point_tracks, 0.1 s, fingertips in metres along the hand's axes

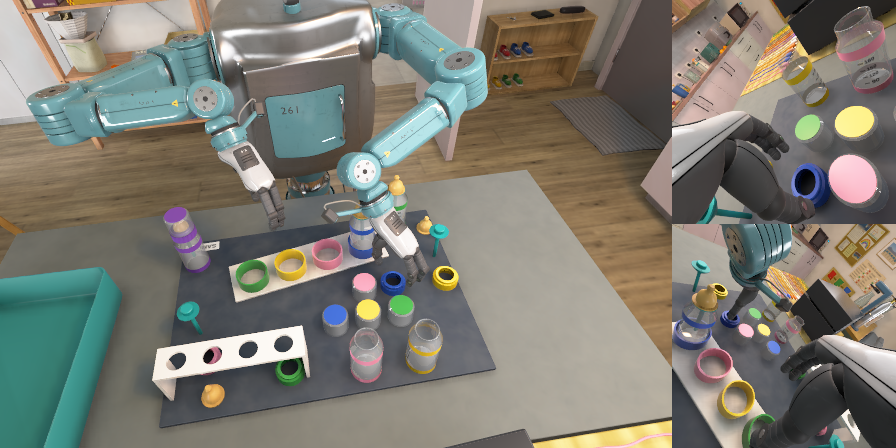R -138 -31 804, 5 69 72, 57 58 -59, 77, tips 15 1 125, 21 93 125, 4 93 125. L 119 92 827, 5 69 72, -76 -45 47, 63, tips 15 -7 124, 21 -85 126, 4 -86 126. Base. Camera 734, -5 -69 -72
0: (253.0, 158.5, 0.717)
1: (253.7, 194.2, 0.833)
2: (276.8, 221.5, 0.776)
3 thumb: (0.015, 0.001, 0.125)
4 index: (0.021, 0.093, 0.125)
5 middle: (0.004, 0.093, 0.125)
10: (397.8, 228.4, 0.740)
11: (377.4, 258.6, 0.847)
12: (411.5, 279.2, 0.807)
13 thumb: (0.015, -0.007, 0.124)
14 index: (0.021, -0.085, 0.126)
15 middle: (0.004, -0.086, 0.126)
base: (0.000, 0.000, 0.000)

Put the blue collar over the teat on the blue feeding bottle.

0: (253.1, 158.1, 0.718)
1: (253.8, 194.4, 0.833)
2: (276.7, 221.4, 0.776)
3 thumb: (0.016, 0.001, 0.125)
4 index: (0.021, 0.092, 0.126)
10: (396.9, 229.1, 0.742)
11: (376.8, 259.4, 0.849)
12: (411.2, 279.5, 0.810)
13 thumb: (0.015, -0.007, 0.125)
14 index: (0.021, -0.086, 0.126)
15 middle: (0.004, -0.085, 0.126)
